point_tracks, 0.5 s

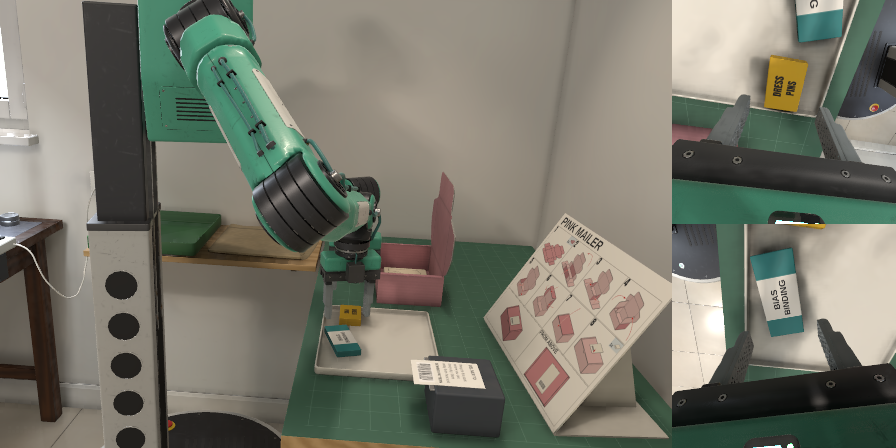R 23 173 1136, -5 96 28, 97 -2 25, 69. L 37 135 1268, -5 96 29, -100 -7 3, 70. Base. Camera 577, 5 -96 -29
0: (350.1, 252.9, 1.102)
1: (324.8, 310.9, 1.125)
2: (367.6, 308.3, 1.147)
10: (354.9, 232.3, 1.233)
11: (331.3, 282.2, 1.269)
12: (371.6, 285.0, 1.266)
base: (0.000, 0.000, 0.000)

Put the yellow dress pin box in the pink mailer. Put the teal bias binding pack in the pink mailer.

0: (348.4, 283.4, 1.118)
1: (326.9, 340.0, 1.141)
2: (362.8, 337.3, 1.161)
10: (353.8, 260.4, 1.249)
11: (333.5, 308.9, 1.285)
12: (367.0, 311.5, 1.282)
